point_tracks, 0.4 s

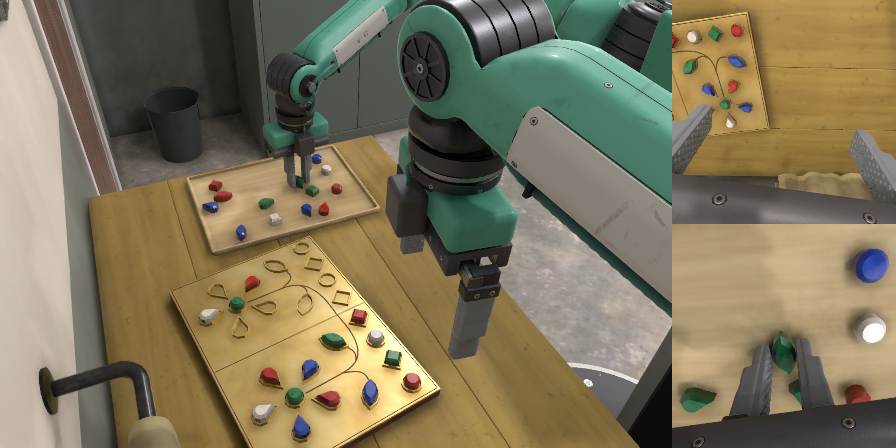R -72 -89 1091, 0 76 65, 88 -31 36, 20. L 84 53 477, 0 76 65, 23 63 -74, 110. Camera 1465, 0 -76 -65
0: (294.7, 122.3, 1.013)
1: (288.2, 179.6, 1.084)
2: (306.7, 173.8, 1.098)
10: (453.8, 169.5, 0.399)
11: (465.4, 347.5, 0.429)
12: (409.9, 236.3, 0.525)

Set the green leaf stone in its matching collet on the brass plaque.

0: (294.7, 121.7, 1.012)
1: (288.9, 178.8, 1.084)
2: (306.1, 173.5, 1.097)
10: (454.1, 168.6, 0.399)
11: (465.5, 346.8, 0.429)
12: (409.9, 235.5, 0.525)
